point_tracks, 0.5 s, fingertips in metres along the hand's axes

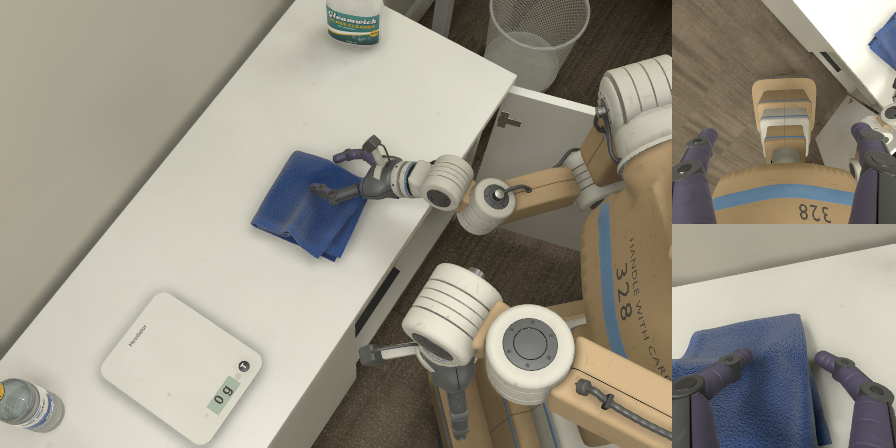R -12 -88 1361, -79 -10 61, 50 -69 53, 61, tips 0 -39 146, 0 38 146. L 121 160 885, 10 35 93, -20 -91 37, 126, tips 0 75 146, 0 -74 147. Camera 1996, -3 -37 -93
0: (385.2, 176.8, 1.288)
1: (316.3, 187.6, 1.340)
2: (339.6, 157.3, 1.383)
3 thumb: (0.000, -0.039, 0.146)
4 index: (0.000, 0.038, 0.146)
10: (446.3, 341.9, 0.773)
11: (427.0, 303.4, 0.912)
12: (458.8, 429.6, 0.858)
13 thumb: (0.000, 0.075, 0.146)
14 index: (0.000, -0.074, 0.147)

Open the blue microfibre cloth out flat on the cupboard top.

0: (391.5, 158.6, 1.277)
1: (321.4, 179.5, 1.319)
2: (337.3, 145.5, 1.362)
4 index: (0.000, 0.039, 0.147)
